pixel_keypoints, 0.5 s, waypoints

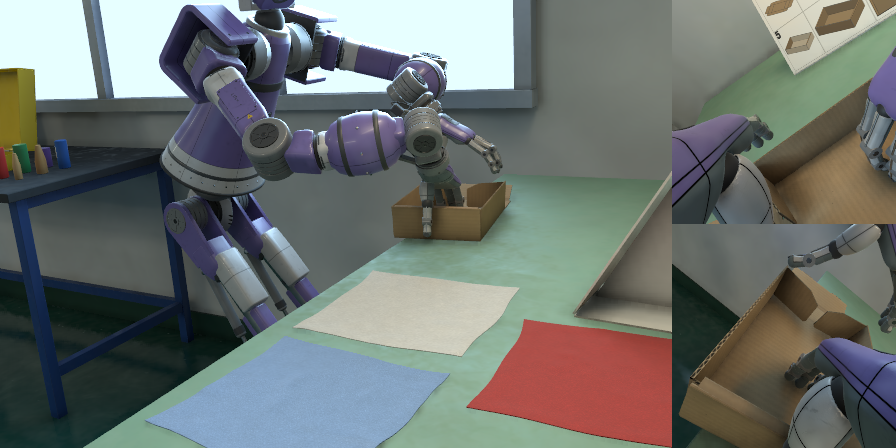R 203 2 1468, 6 98 20, 46 -20 87, 96, tips 15 -12 123, 21 106 124, 4 107 125, -13 107 121. L 267 -105 1591, 12 96 25, -90 0 43, 96, tips 17 35 108, 21 -127 110, 4 -127 111, -12 -129 106. Base. Camera 1228, -8 -96 -27

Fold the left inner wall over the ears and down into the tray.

R599417504590514502609499502t500501500i500500500m498508500r500500500 L615327541600407545643404527t498501497i500497497m500496497r500499499 B500500500
